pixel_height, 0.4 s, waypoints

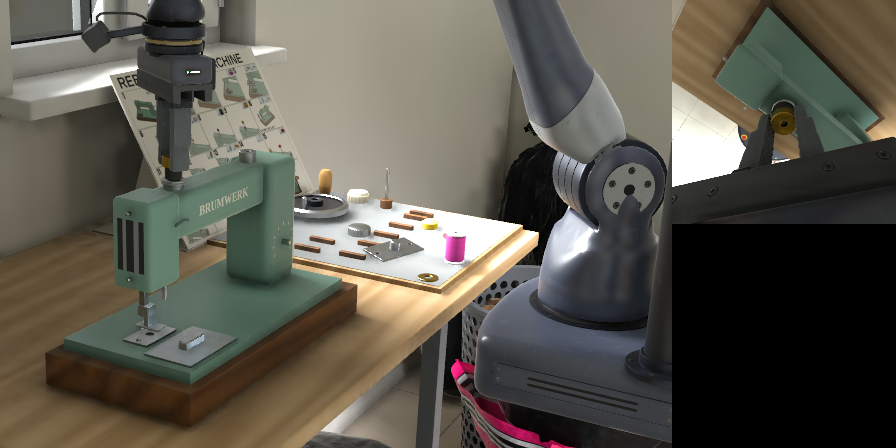R -174 299 1206, -1 100 0, -50 0 87, 24. Base. Camera 558, 1 29 96, 100 -4 0

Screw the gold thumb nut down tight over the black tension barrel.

R173156259499601500476 B500500500
